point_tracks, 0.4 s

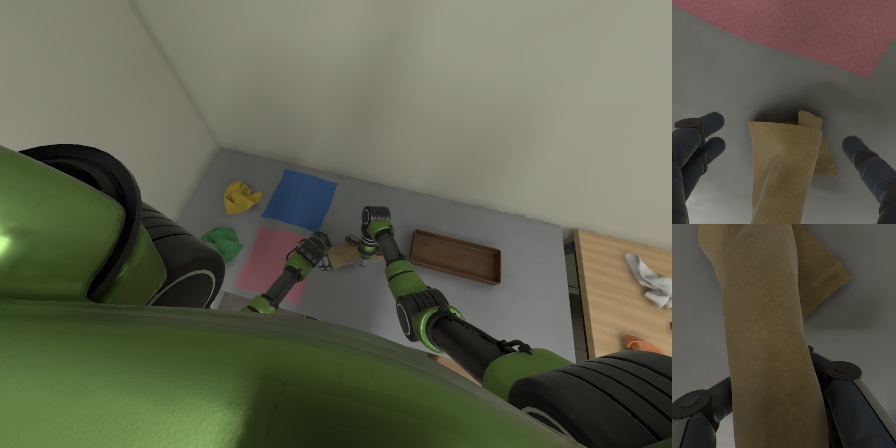R 115 125 989, 1 38 92, 28 -89 36, 0, tips 0 -15 142, 12 -3 145, -12 -3 144. L -34 122 996, 22 41 89, 1 -91 42, 100, tips 0 59 145, 12 -58 147, -12 -58 147. Base. Head 18 66. Camera 1824, 0 -41 -91
0: (366.6, 245.2, 0.878)
1: (362.9, 256.4, 0.986)
2: (364.1, 251.8, 0.993)
3: (0.000, -0.015, 0.142)
4: (0.012, -0.003, 0.145)
5: (-0.012, -0.003, 0.144)
10: (318.2, 243.1, 0.890)
11: (326.9, 239.2, 1.021)
12: (326.1, 267.6, 0.971)
13: (0.000, 0.059, 0.145)
14: (0.012, -0.058, 0.147)
15: (-0.012, -0.058, 0.147)
base: (0.000, 0.000, 0.000)
head: (0.310, 1.145)

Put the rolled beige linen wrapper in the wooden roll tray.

0: (366.6, 245.1, 0.878)
1: (362.8, 256.4, 0.985)
2: (364.0, 251.7, 0.992)
3: (0.000, 0.008, 0.130)
4: (0.012, -0.023, 0.132)
5: (-0.012, -0.021, 0.133)
10: (321.0, 243.5, 0.890)
11: (329.8, 239.3, 1.021)
12: (329.2, 267.8, 0.972)
